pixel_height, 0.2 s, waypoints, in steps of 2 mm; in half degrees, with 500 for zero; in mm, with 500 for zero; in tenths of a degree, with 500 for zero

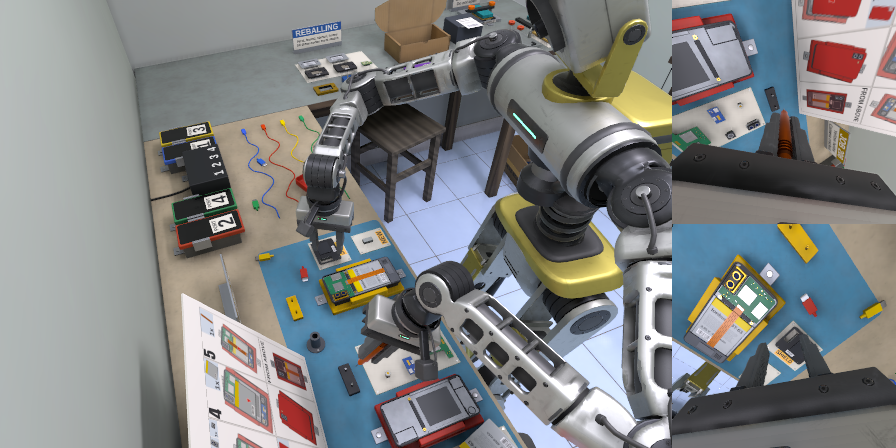R -43 735 664, 0 100 0, -98 0 20, 44. L 34 681 373, -45 89 3, -88 -46 11, 14. Base. Camera 1615, -2 71 70, 100 3 0

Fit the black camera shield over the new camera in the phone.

R324238439500483500500 L370352467500500500486
